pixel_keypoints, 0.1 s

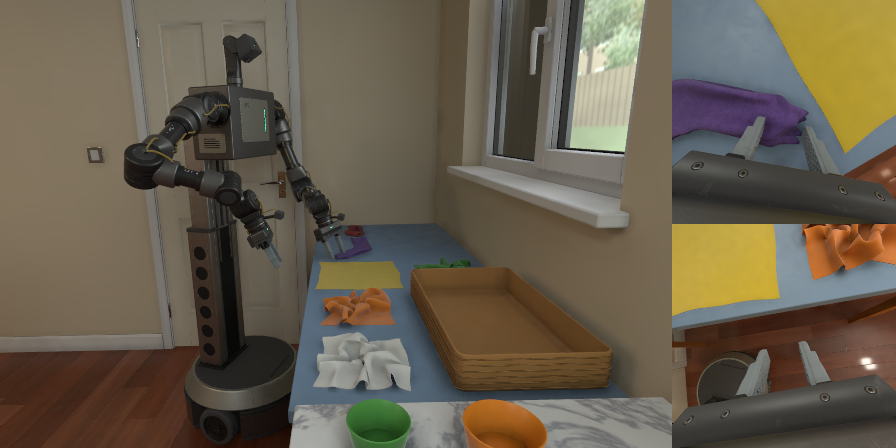R -186 119 1301, 45 86 22, 6 22 -97, 42. L 4 117 1644, 36 93 6, -69 31 -65, 52. Base. Camera 1299, -2 -97 -22

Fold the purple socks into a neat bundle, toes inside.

R422506500 L490502502496547505506538500 B500500500
